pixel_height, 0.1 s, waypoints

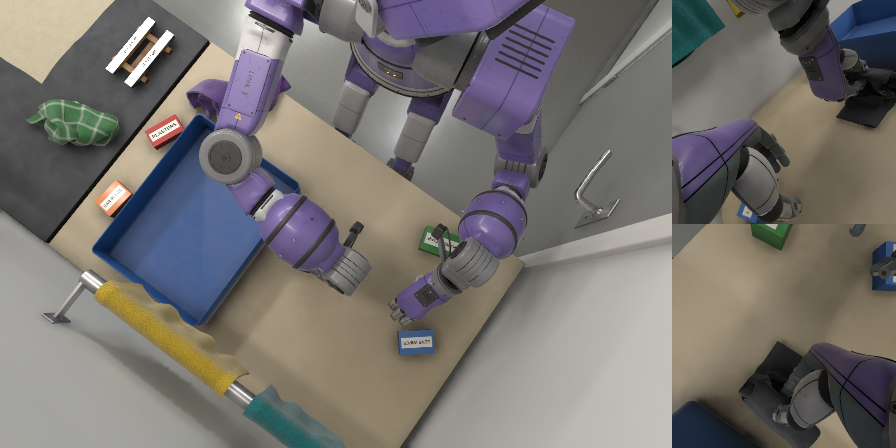R -52 1237 123, -68 61 40, 51 79 -34, 4, tips 14 36 125, 16 55 125, 3 54 125, -13 50 122. L 153 1218 28, 0 100 0, 78 0 63, 40, tips 15 -19 124, 21 -75 125, 4 -75 125, -12 -75 122. Base. Camera 1302, 0 99 15, 100 0 0

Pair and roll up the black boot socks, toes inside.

R320258059504495507496t505533485i503481491m502492495r500499500 L408295083500500500501t500500500i500499500m500500500 B500500500
